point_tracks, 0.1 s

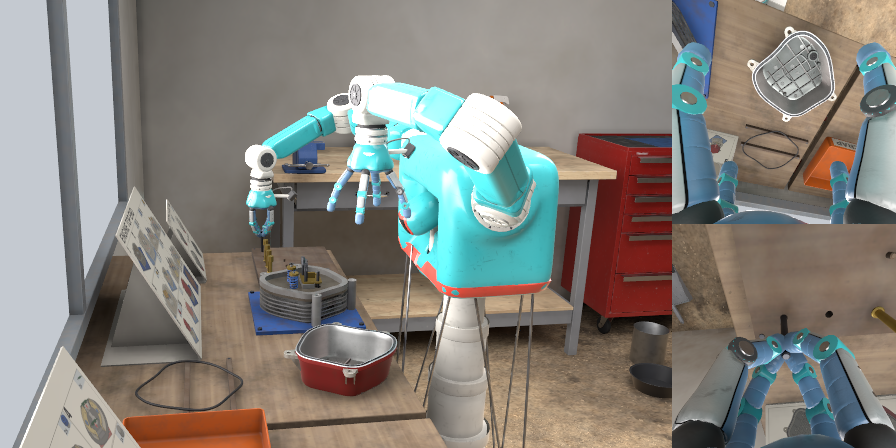R -211 23 2060, -1 96 27, -63 20 -75, 1, tips 0 -6 124, 8 0 123, 0 9 124, -7 0 123. L 62 -28 1362, -2 97 26, 96 9 -25, 126, tips 0 73 123, 73 0 123, 0 -73 123, -73 0 123. Base. Camera 1469, 3 -96 -26
0: (260.3, 190.0, 2.028)
1: (263.5, 230.4, 2.068)
2: (258.2, 231.9, 2.052)
3: (0.000, -0.006, 0.124)
4: (0.008, 0.000, 0.123)
5: (0.000, 0.009, 0.124)
6: (-0.007, 0.000, 0.123)
10: (369.9, 144.8, 1.331)
11: (406.1, 211.4, 1.343)
12: (330.4, 204.9, 1.380)
13: (0.000, 0.073, 0.123)
14: (0.073, 0.000, 0.123)
15: (0.000, -0.073, 0.123)
16: (-0.073, 0.000, 0.123)
base: (0.000, 0.000, 0.000)

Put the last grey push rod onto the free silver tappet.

0: (261.5, 181.8, 2.013)
1: (264.6, 222.7, 2.052)
2: (259.6, 224.1, 2.037)
3: (0.000, 0.007, 0.116)
4: (-0.008, 0.000, 0.113)
5: (0.000, -0.011, 0.112)
6: (0.008, 0.000, 0.112)
10: (370.0, 144.8, 1.330)
11: (406.2, 211.4, 1.343)
12: (330.5, 204.9, 1.380)
